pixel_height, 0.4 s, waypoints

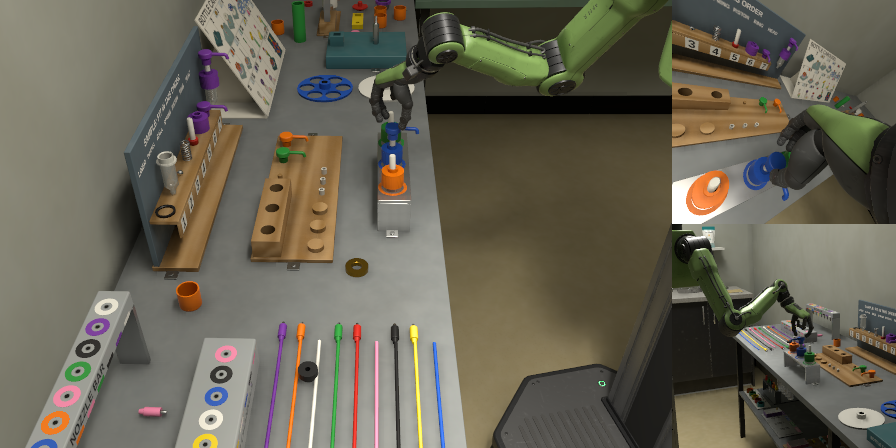R 95 670 1182, 2 100 1, -68 0 73, 38, tips 16 20 124, 25 73 126, 6 73 125, -10 41 60. Base. Camera 857, -2 62 78, 100 3 0

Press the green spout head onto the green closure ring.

R390115192500503500502t499499501i499501500m500502500r500499506 B500500500
